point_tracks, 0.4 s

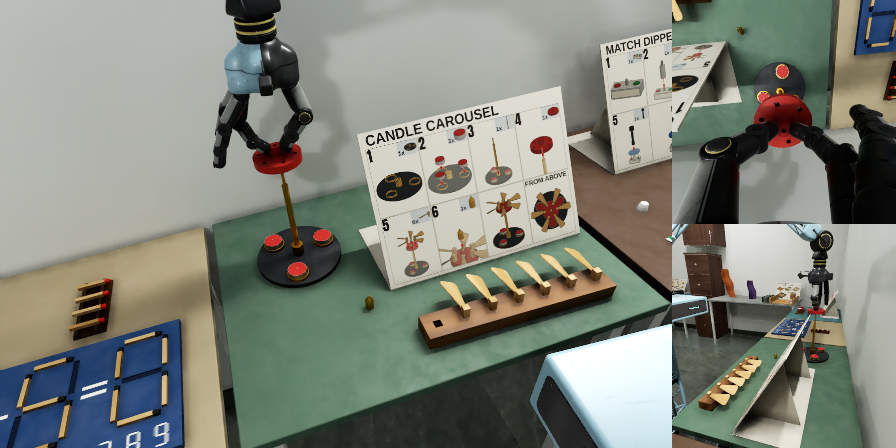R -108 -143 764, 5 76 64, -99 13 -8, 13, tips 0 -20 175, 30 95 177, 0 16 177, -30 94 176. Camera 653, -10 -76 -64
0: (262.3, 73.2, 0.687)
1: (282.6, 139.8, 0.765)
2: (263.9, 142.1, 0.763)
3: (0.000, -0.020, 0.175)
4: (0.030, 0.095, 0.177)
5: (0.000, 0.016, 0.177)
6: (-0.030, 0.094, 0.176)

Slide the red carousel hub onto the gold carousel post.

0: (263.8, 74.1, 0.687)
1: (280.5, 141.2, 0.764)
2: (269.1, 142.6, 0.763)
3: (0.000, -0.002, 0.168)
4: (0.030, 0.094, 0.177)
5: (0.000, -0.009, 0.165)
